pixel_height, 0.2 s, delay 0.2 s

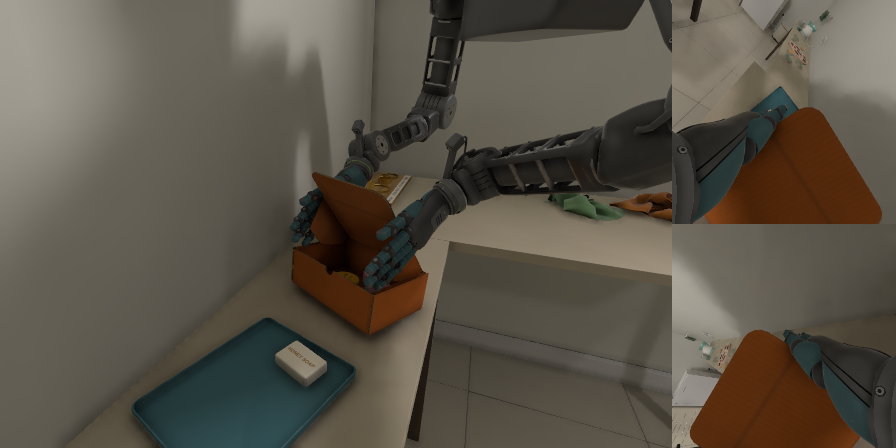R 15 251 622, 19 23 -95, -88 47 -7, 29, tips 53 105 74, 27 144 96, 4 154 102, -17 143 100. L 52 252 571, -92 24 31, 17 -47 87, 29, tips 57 -103 74, 27 -144 97, 4 -151 105, -18 -145 98. Base. Camera 419, 0 40 92, 100 0 0

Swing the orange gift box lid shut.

R335234138489513522500t497500502i500500500m500500500r500502498 L352245137481486515497t489498502i500500500m500500499r500500499 B500500500
